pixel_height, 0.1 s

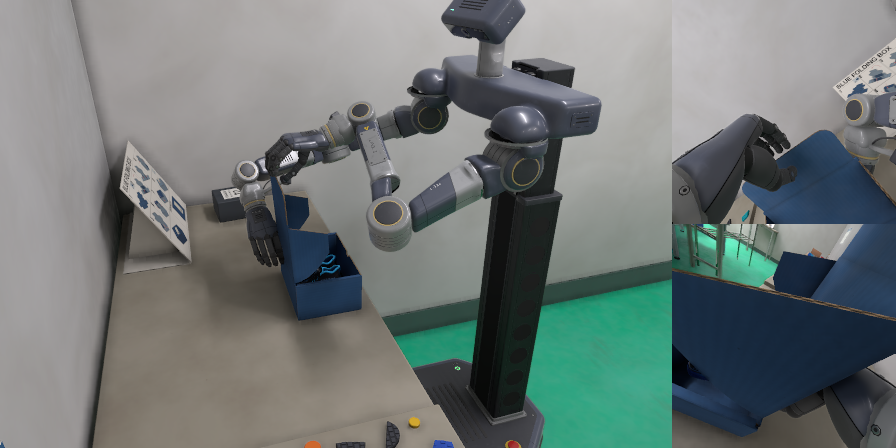R -171 741 1259, 22 97 -4, 24 -10 -97, 35, tips 15 22 125, 21 72 125, 4 72 125, -12 72 122, -27 74 109. L -146 492 1235, -51 85 -14, 83 53 19, 27, tips 15 -26 125, 21 -68 126, 4 -69 125, -13 -68 121, -27 -70 109. Base. Camera 816, -1 46 89, 100 2 0

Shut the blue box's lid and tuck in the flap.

R277255076500499500537t500479500i500521500m500522500r500519500l500518499 L277178309500500500492t500495500i500505500m499504500r500504500l500505500 B500500500
